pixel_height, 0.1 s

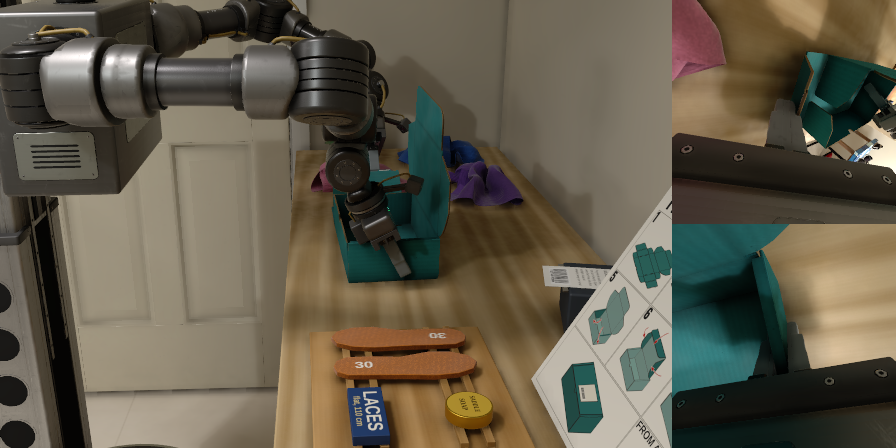R 107 512 1201, 44 89 8, 8 5 -100, 9. L 78 465 1565, 6 80 -60, 9 -60 -80, 0. Base. Camera 538, 0 34 94, 100 1 0

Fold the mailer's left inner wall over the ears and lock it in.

R402267023500500497491 L375190050494500499501 B500500500
